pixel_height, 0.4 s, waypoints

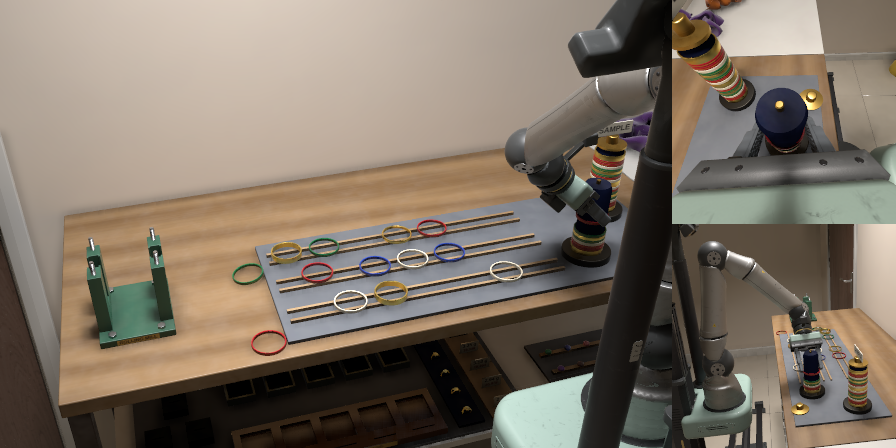R 460 750 1219, 66 70 26, 36 0 -93, 58. Camera 856, -1 53 85, 100 2 0

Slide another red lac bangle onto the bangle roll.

R589219084499499501515
